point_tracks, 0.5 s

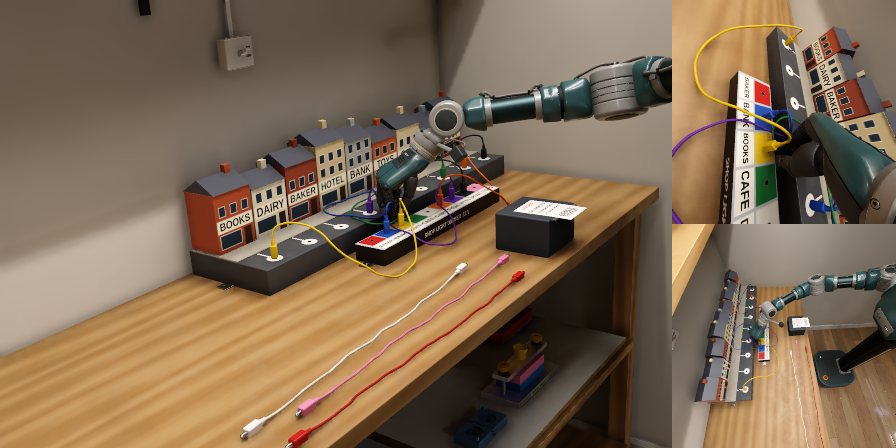R 124 -18 1583, 0 85 53, -96 16 -24, 0, tips 14 42 124, 17 51 126, 6 44 70, -10 40 62, -21 40 55. Base. Camera 550, -8 -94 -32
0: (397.5, 162.1, 1.519)
1: (399.9, 213.3, 1.586)
2: (390.7, 214.8, 1.581)
3: (0.014, 0.042, 0.124)
4: (0.017, 0.051, 0.126)
5: (0.006, 0.044, 0.070)
6: (-0.010, 0.040, 0.062)
7: (-0.021, 0.040, 0.055)
base: (0.000, 0.000, 0.000)

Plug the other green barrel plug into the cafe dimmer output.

0: (396.7, 152.2, 1.522)
1: (399.2, 203.7, 1.588)
2: (390.1, 205.2, 1.584)
3: (0.016, 0.055, 0.120)
4: (0.019, 0.038, 0.121)
5: (0.006, 0.044, 0.064)
6: (-0.010, 0.041, 0.057)
7: (-0.021, 0.041, 0.052)
